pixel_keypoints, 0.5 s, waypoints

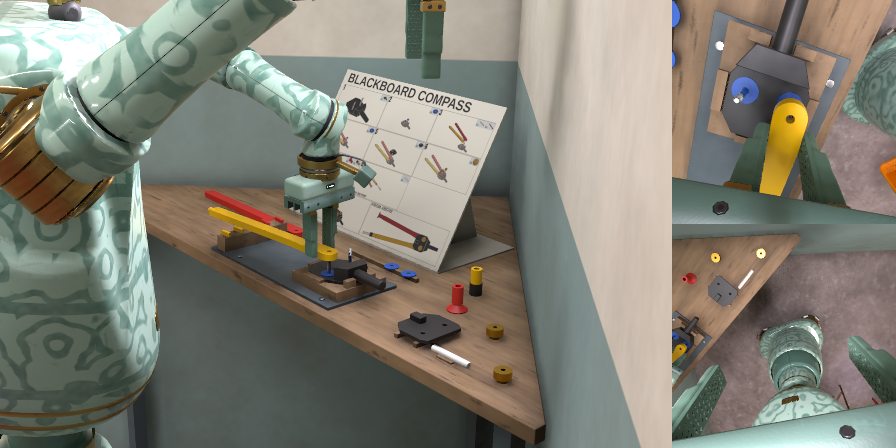R 99 -192 1177, -1 94 34, 8 34 -94, 110. L -26 35 1642, 0 94 34, -72 24 -66, 27. Base. Camera 662, 0 -94 -34

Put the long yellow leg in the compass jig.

R588114500 L483433502474543504492534500 B500500500
